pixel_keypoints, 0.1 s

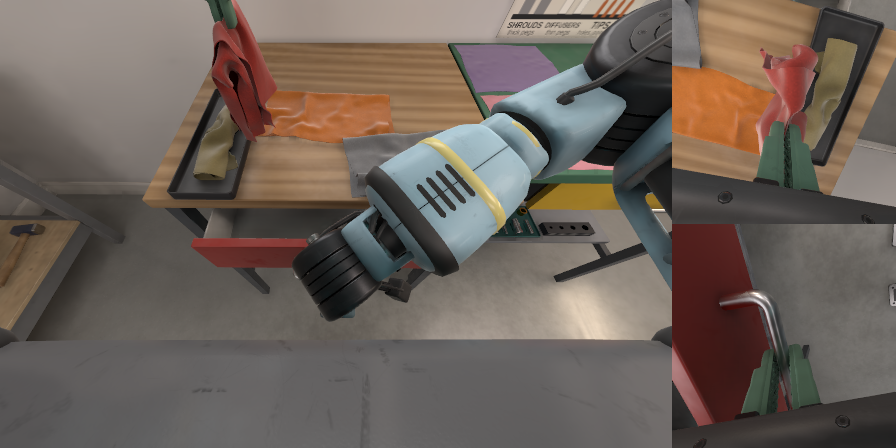R 4 101 439, 2 24 97, 0 97 -24, 12. L -149 -279 309, -1 50 86, -100 0 -1, 3. Base. Head 0 60. Camera 1124, 0 -50 -87

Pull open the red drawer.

R500589478501588476501605479 L333069500381187500395188500 B500500500 E500499
